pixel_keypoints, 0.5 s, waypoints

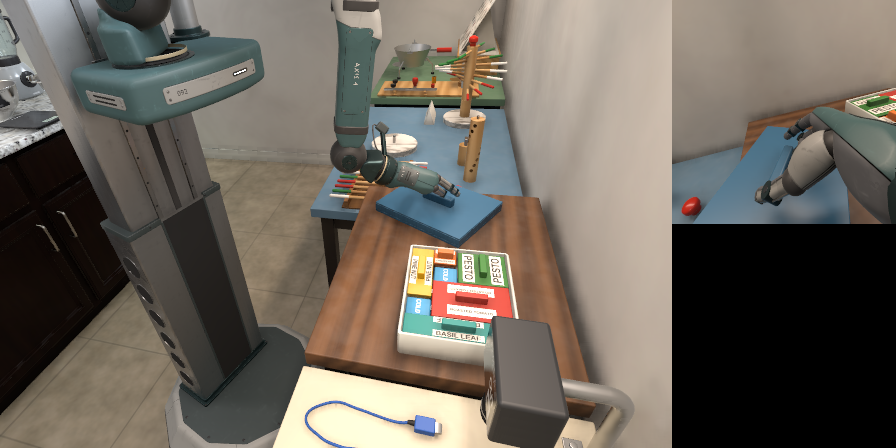R 234 -86 908, 59 15 80, 72 36 -60, 56, tips 15 -2 124, 15 95 126, 6 43 73. Base. Camera 538, -7 -81 -58

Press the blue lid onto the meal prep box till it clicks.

R595382477593426472611432499t500522500i500478500m500500500 B500500500
